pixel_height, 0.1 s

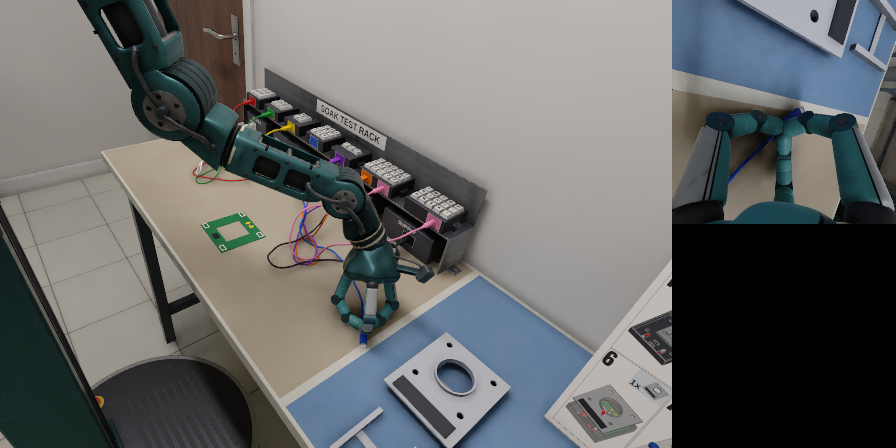R 99 551 436, -2 87 -49, -88 -25 -40, 1, tips 0 -10 136, 5 3 134, -9 5 136. Base. Camera 554, 6 60 80, 100 -9 0

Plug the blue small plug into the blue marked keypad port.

R364328010500500500499t500507495i492495494m510494492
